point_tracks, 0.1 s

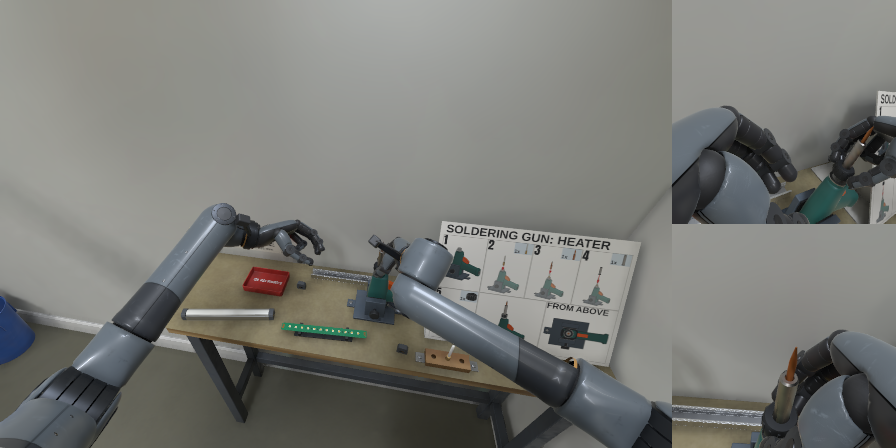R 109 103 726, -42 55 72, 46 -56 69, 29, tips 17 25 123, 26 71 124, 6 70 124, -13 41 59. L -54 70 703, 75 66 5, -45 57 -69, 27, tips 17 -25 123, 25 -68 125, 6 -68 124, -13 -41 67. Base. Camera 708, 0 -78 -63
0: (409.6, 240.5, 0.639)
1: (376.4, 272.4, 0.709)
2: (383.6, 259.1, 0.743)
3: (0.017, 0.025, 0.123)
4: (0.026, 0.071, 0.124)
5: (0.006, 0.070, 0.124)
6: (-0.013, 0.041, 0.059)
10: (272.9, 219.2, 0.697)
11: (306.8, 259.3, 0.687)
12: (316.9, 246.5, 0.719)
13: (0.017, -0.025, 0.123)
14: (0.025, -0.068, 0.125)
15: (0.006, -0.068, 0.124)
16: (-0.013, -0.041, 0.067)
base: (0.000, 0.000, 0.000)

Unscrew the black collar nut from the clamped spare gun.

0: (404.1, 246.2, 0.626)
1: (372.5, 270.5, 0.714)
2: (386.3, 260.7, 0.739)
4: (0.025, 0.071, 0.124)
10: (272.8, 219.2, 0.697)
11: (306.7, 259.3, 0.687)
12: (316.8, 246.4, 0.720)
14: (0.025, -0.069, 0.125)
15: (0.006, -0.069, 0.124)
